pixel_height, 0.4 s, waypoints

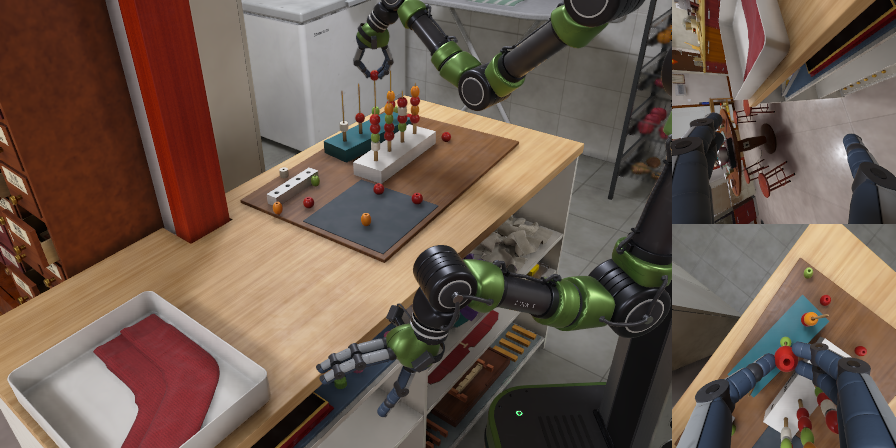R 70 642 1721, 1 98 22, 100 -1 3, 17, tips 0 -17 145, 12 17 146, -12 18 146. L -12 759 658, -78 60 -20, 58 80 15, 126, tips 0 75 145, 12 -74 147, -12 -74 147. Base. Camera 861, -3 56 83, 100 6 0

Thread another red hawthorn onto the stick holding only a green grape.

R373076206499500499485t500508497i500494498m500494499 L356389102 B500500500
